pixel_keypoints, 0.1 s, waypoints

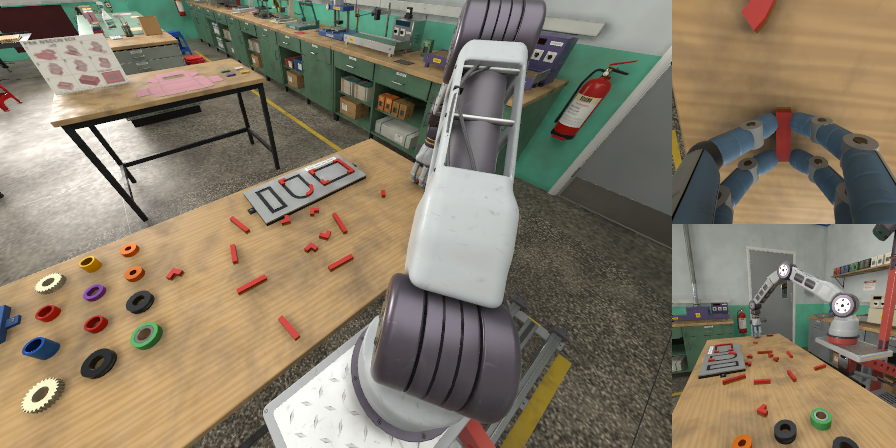R 324 -164 904, -1 68 73, -75 48 -46, 9, tips 18 -12 147, 18 13 147, -18 12 147, -18 -14 146. Base. Head -36 47. Camera 574, 0 -68 -74

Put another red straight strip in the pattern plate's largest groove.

R593392500585433497582435503t500512495i500481492m500483492r500516493 B500500500 E501500
